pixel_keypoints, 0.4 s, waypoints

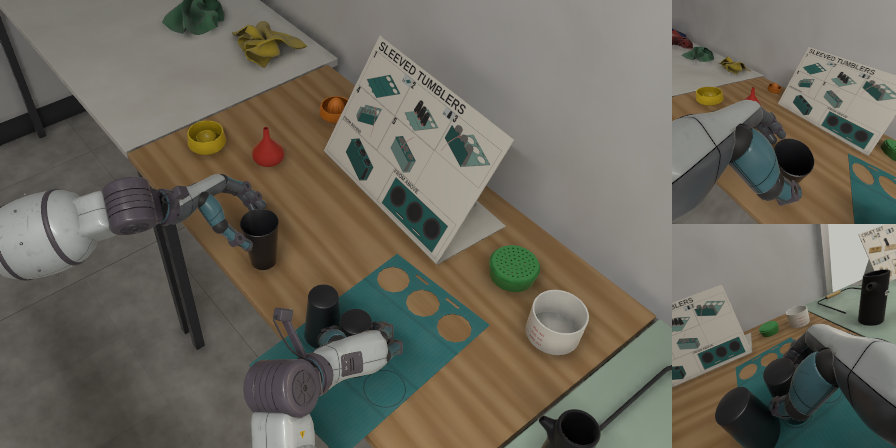R 35 189 1233, -1 -10 99, 100 -1 1, 53, tips 22 20 153, 30 92 154, 5 95 154. L -168 -2 1389, 71 55 45, -13 72 -68, 84, tips 22 -6 153, 30 -111 154, 6 -111 154. Base. Camera 1125, 0 -68 -73

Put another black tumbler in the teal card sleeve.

R521692507495664506540663506t499499500i500501500m500501500 L375456507419533511428482504t499492500i500509500m500507500 B500500500
